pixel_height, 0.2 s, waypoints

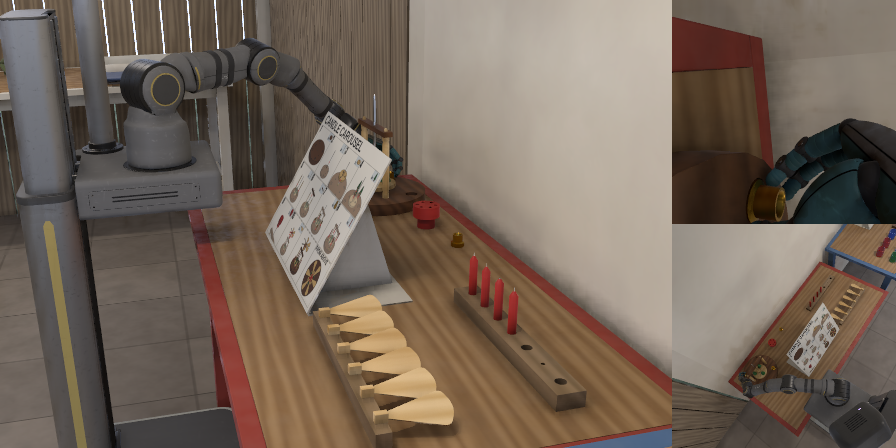R 127 551 1924, 33 80 -49, 88 -7 48, 26, tips 13 20 104, 20 58 105, 5 59 106. Base. Camera 594, -1 34 94, 100 2 0

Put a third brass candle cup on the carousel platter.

R389171048500500500505t500496500i500504500m500504500 B500500500
